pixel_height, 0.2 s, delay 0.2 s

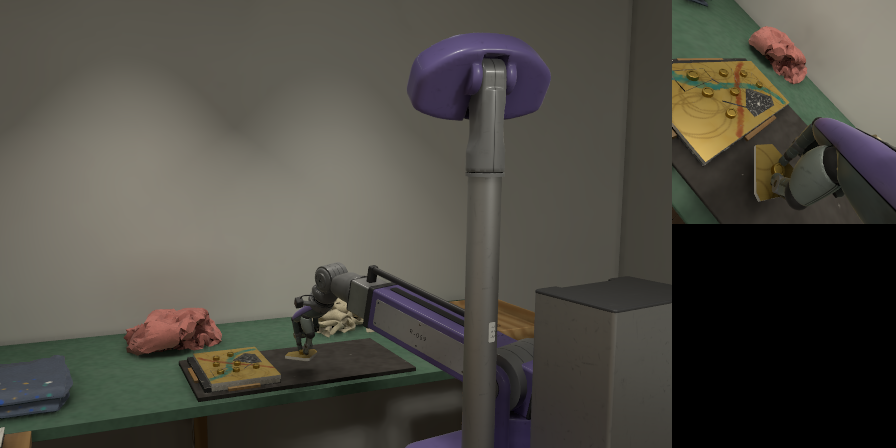R -82 523 1664, 1 100 -2, -56 2 83, 0, tips 15 37 121, 15 65 122, 7 32 70, -8 29 65, -17 31 56. Base. Camera 601, 0 12 99, 100 0 0

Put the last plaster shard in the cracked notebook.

R290346078500536500500t501508497i501493499m500500500r500500499l500500501 B500500500
